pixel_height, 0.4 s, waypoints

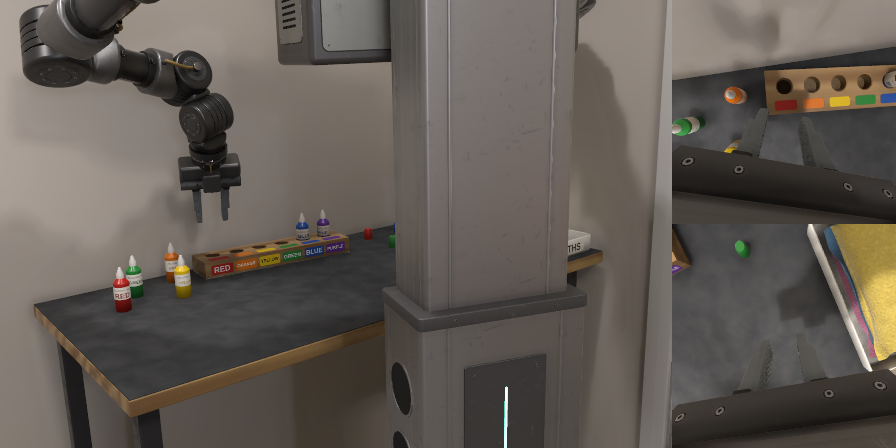R 207 297 1422, -7 98 19, 93 0 36, 30. L -253 292 1357, -9 93 37, 97 0 24, 38. Base. Camera 425, -1 23 97, 100 4 0

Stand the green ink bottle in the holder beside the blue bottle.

R443199128 L132234123499497500500 B500500500
